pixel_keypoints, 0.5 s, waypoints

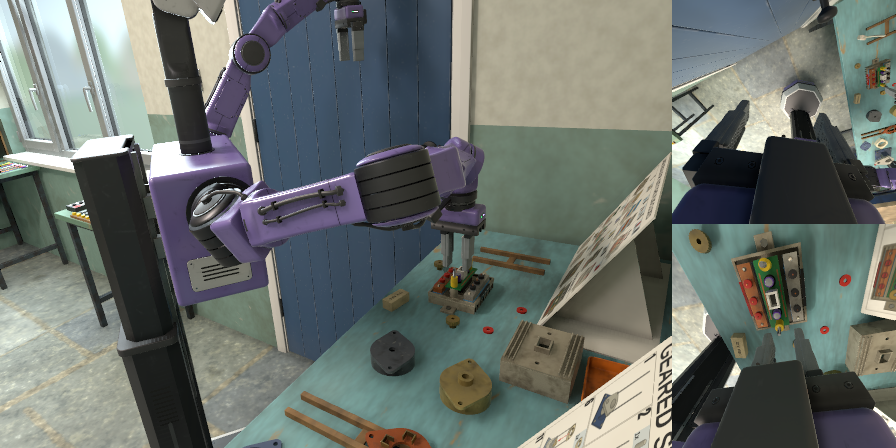R 248 76 922, 8 93 37, 81 15 -56, 30. L 42 -460 1235, 8 92 37, 34 33 -88, 94. Base. Camera 543, -8 -92 -37

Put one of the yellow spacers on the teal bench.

R617501525606575524628584525 L511177499522249499507249499 B500500500
